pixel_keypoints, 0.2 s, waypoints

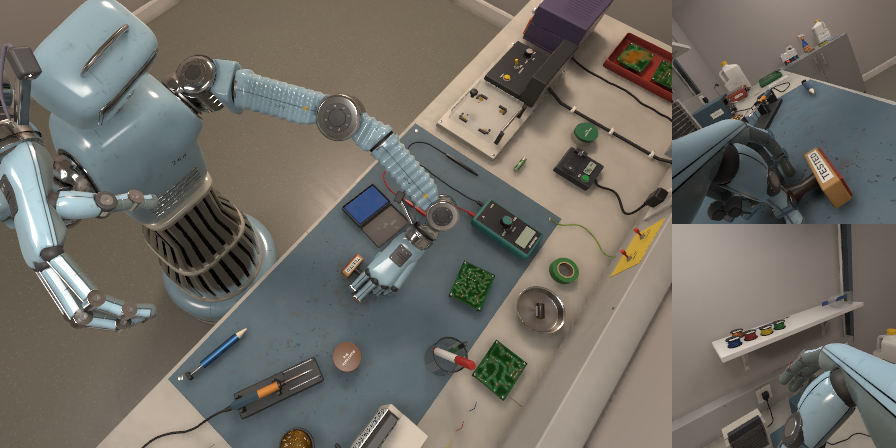R -220 34 468, 74 17 65, 11 92 -37, 108, tips 16 23 126, 25 155 127, 7 155 127, -11 156 122, -28 156 103. L 74 132 983, -17 34 93, 66 -66 36, 45, tips 16 -58 128, 26 -120 127, 7 -120 127, -9 -63 71, -20 -61 62. Camera 968, 0 -42 -91

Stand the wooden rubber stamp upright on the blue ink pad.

R175521500 L544563500537569498522594502t500496499i500505500m500505500r500500499l500500500
